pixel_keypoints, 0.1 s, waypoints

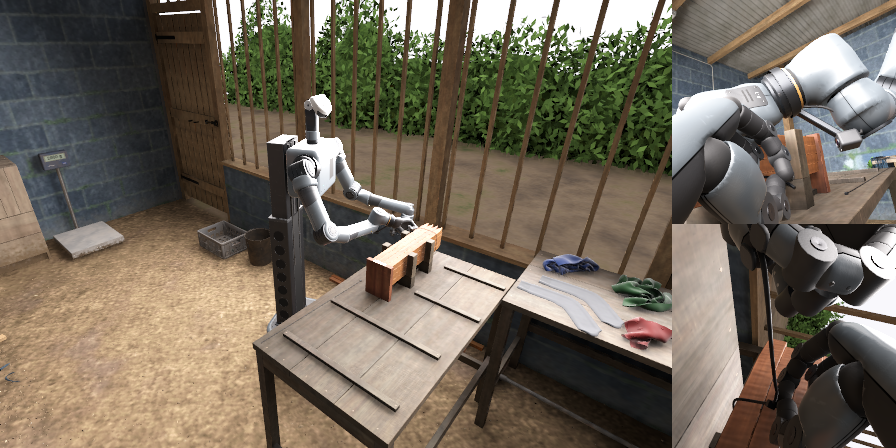R 398 69 1933, 64 71 -31, 70 -36 62, 0, tips 18 40 107, 24 50 108, 6 44 68, -13 41 61. L 290 53 2012, -57 69 -44, -13 46 88, 0, tips 13 -43 107, 24 -48 108, 6 -45 63, -14 -43 56. Base. Camera 1815, 0 -90 -44

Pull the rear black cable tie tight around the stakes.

R561494499576520498579518498t500503499i500497499m500500500r500500499 L564489502552514502553511502t506494497i499507495m500500500r500500500 B500500500
